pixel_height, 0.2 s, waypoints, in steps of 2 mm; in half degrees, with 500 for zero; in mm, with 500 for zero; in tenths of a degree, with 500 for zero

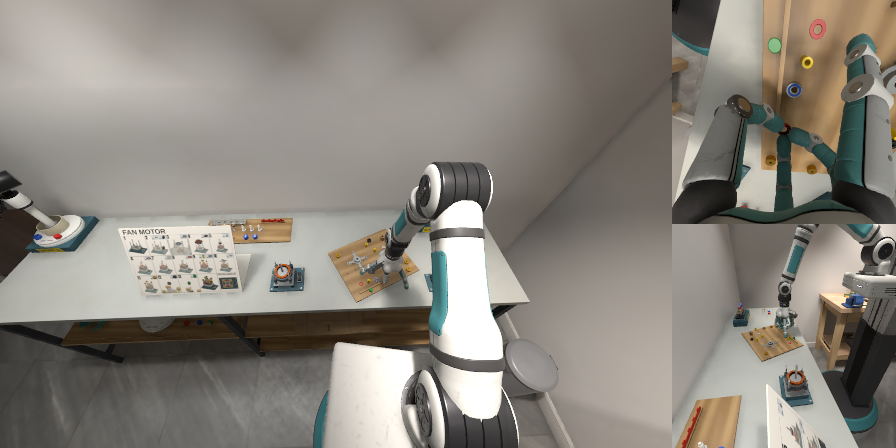R 213 903 490, 0 100 0, 35 0 94, 12, tips 0 -13 132, 98 -32 141, 8 11 132, -9 12 132, -91 -29 145. Base. Camera 1809, 0 76 65, 100 0 0

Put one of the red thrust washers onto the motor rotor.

R374270463501501500488t500508494i497501502m495493494r505493494l501500500 B500500500
